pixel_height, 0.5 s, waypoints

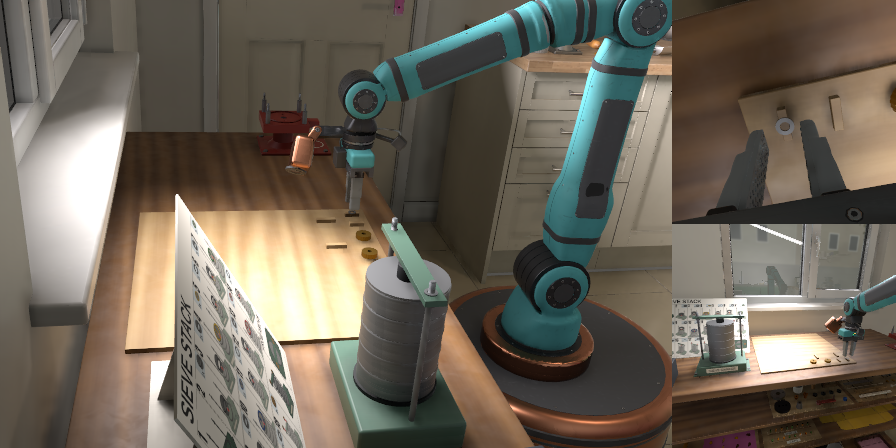R 80 602 1344, 1 100 0, 20 0 -98, 27. Camera 647, 3 44 90, 100 -7 0

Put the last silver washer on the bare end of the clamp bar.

R352207028500500500500
